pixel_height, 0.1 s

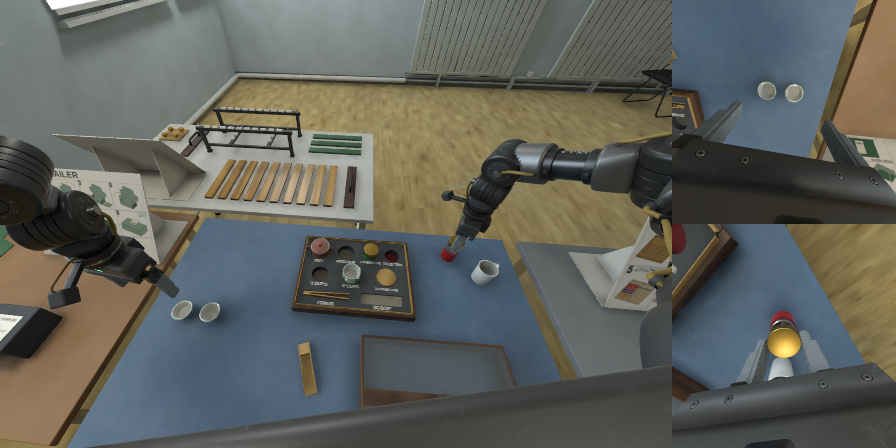R 376 598 446, 0 100 0, 51 0 86, 44. L -396 467 230, 0 100 0, -98 0 20, 110. Base. Camera 690, 0 76 65, 100 0 0

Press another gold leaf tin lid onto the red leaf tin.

R456240087500500500490 L145285223 B500500500
